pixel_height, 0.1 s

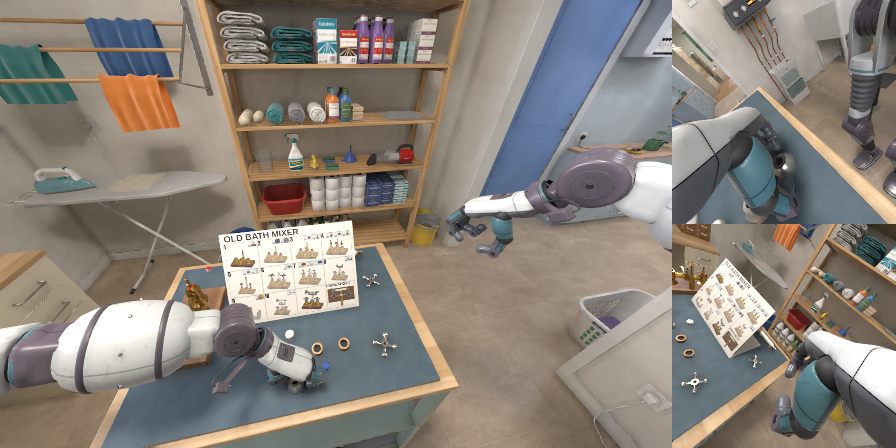R 334 375 422, -2 100 0, -60 -1 80, 18, tips 24 31 133, 26 85 135, 9 55 92. L -103 691 231, 0 100 0, -100 0 4, 29, tips 24 -24 133, 25 -93 135, 9 -54 93. Base. Camera 708, 0 59 81, 100 0 0

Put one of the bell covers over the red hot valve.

R468244333500500500501t500500499i500500500m500500500 L297383006500500500499t500500500m500500499 B500500500
